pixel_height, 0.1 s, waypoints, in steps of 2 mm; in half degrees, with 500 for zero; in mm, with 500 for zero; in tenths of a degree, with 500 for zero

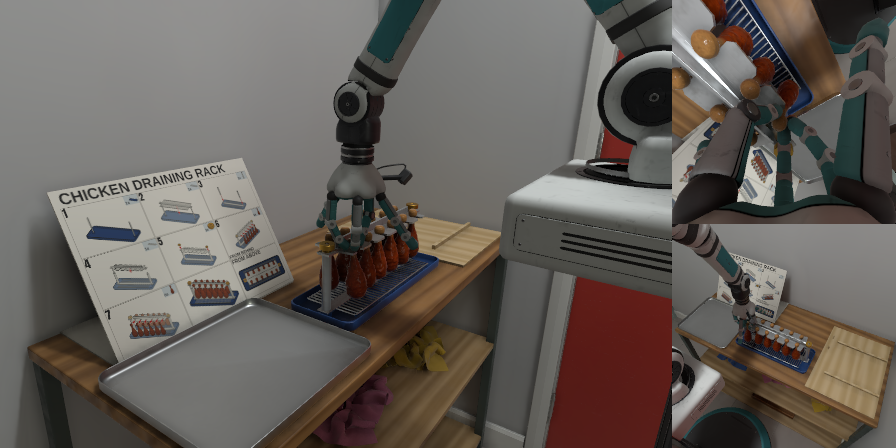R 40 301 844, 0 100 0, -57 0 -82, 15, tips 0 -17 147, 104 -34 137, 8 11 146, -10 14 147, -103 -33 137. Base. Camera 1234, 1 30 95, 100 -2 0

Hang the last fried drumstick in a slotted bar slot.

R354240466500501499486t500504498i503499497m499500500r503496498l500500500 B500499500
